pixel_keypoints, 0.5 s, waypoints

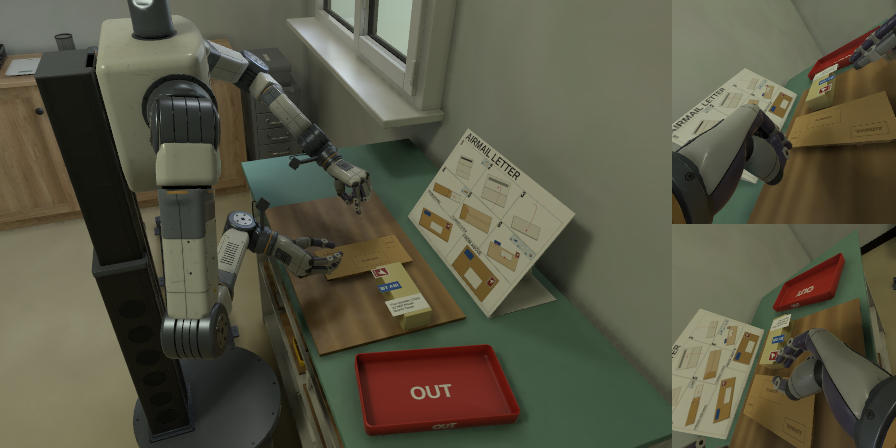R -6 64 1165, 85 -9 52, 41 72 -56, 19, tips 15 30 124, 24 64 126, 6 65 126, -10 40 66, -21 39 60. L 59 -38 1322, 30 90 32, -69 -3 72, 0, tips 21 -44 80, 17 -48 124, 7 -44 74, -10 -40 66, -23 -38 59. Base. Camera 854, 2 -80 -60

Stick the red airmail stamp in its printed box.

R470548476505549495515550494t500500500i500500500m500500500r500500500l500500500 L508414501518477501524477501t500500500i500500500m500500500r500500500l500500500 B500500500
